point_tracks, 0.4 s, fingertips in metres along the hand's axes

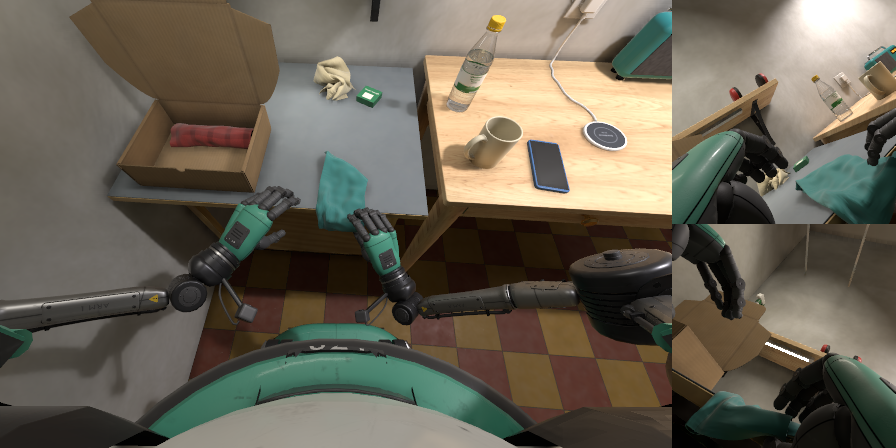R 44 -1 607, -44 -60 67, -14 -68 -71, 26, tips 15 27 124, 21 68 125, 4 67 125, -12 68 122, -28 69 110. L -103 -13 535, 43 -23 87, -40 82 42, 69, tips 15 -5 124, 21 -89 125, 4 -89 125, -12 -90 122, -28 -91 109. Base. Head 0 55. Camera 543, 0 -46 -89
0: (381.8, 257.6, 0.527)
1: (354.2, 229.2, 0.624)
2: (352.4, 215.9, 0.591)
3 thumb: (0.015, 0.027, 0.124)
4 index: (0.021, 0.068, 0.125)
5 middle: (0.004, 0.067, 0.125)
6 ring: (-0.012, 0.068, 0.122)
7 little: (-0.028, 0.069, 0.110)
10: (242.9, 231.8, 0.430)
11: (279.1, 233.7, 0.553)
12: (292.6, 198.4, 0.516)
13 thumb: (0.015, -0.005, 0.124)
14 index: (0.021, -0.089, 0.125)
15 middle: (0.004, -0.089, 0.125)
16 ring: (-0.012, -0.090, 0.122)
17 little: (-0.028, -0.091, 0.109)
base: (0.000, 0.000, 0.000)
head: (0.001, 0.959)

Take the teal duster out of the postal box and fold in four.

0: (381.7, 256.3, 0.528)
1: (354.0, 226.2, 0.620)
2: (352.6, 216.2, 0.595)
3 thumb: (0.015, 0.032, 0.124)
4 index: (0.021, 0.060, 0.126)
5 middle: (0.004, 0.060, 0.125)
6 ring: (-0.012, 0.061, 0.122)
7 little: (-0.027, 0.060, 0.110)
10: (243.0, 231.8, 0.430)
11: (279.2, 233.8, 0.553)
12: (292.7, 198.3, 0.516)
14 index: (0.021, -0.090, 0.125)
15 middle: (0.004, -0.088, 0.125)
